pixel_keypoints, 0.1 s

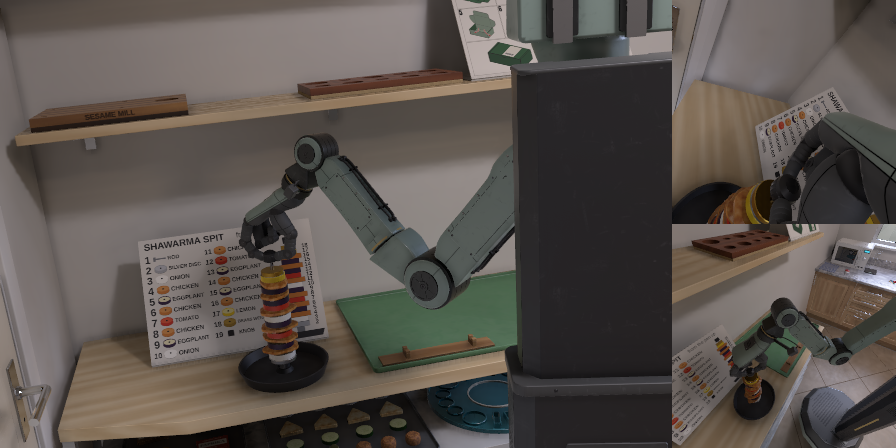R -137 77 1505, 9 96 27, -90 -4 43, 12, tips 22 34 129, 24 77 131, 8 54 76, -14 52 67. Base. Camera 1617, -9 -96 -28

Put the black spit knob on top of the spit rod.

R428476501439558503431556499t500507498i501491497m500500500r500500500 B500500500
